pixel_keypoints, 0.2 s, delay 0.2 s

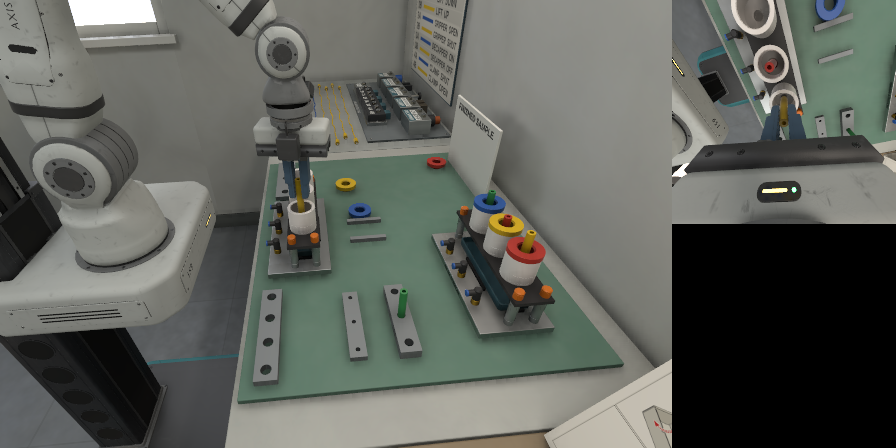R -63 -59 624, 4 80 60, 99 4 -11, 11. Base. Camera 1302, -3 -80 -59

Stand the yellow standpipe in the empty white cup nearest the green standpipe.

R455356509456454508470455508 B500500500
